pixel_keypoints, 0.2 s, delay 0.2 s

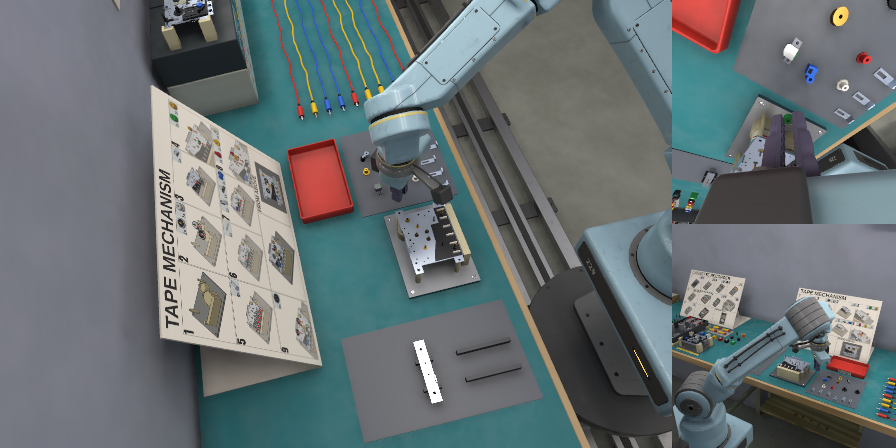R 110 -54 880, 12 51 85, 54 -75 37, 9. Camera 791, -12 -51 -85

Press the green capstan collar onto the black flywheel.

R590401430588476437587459440
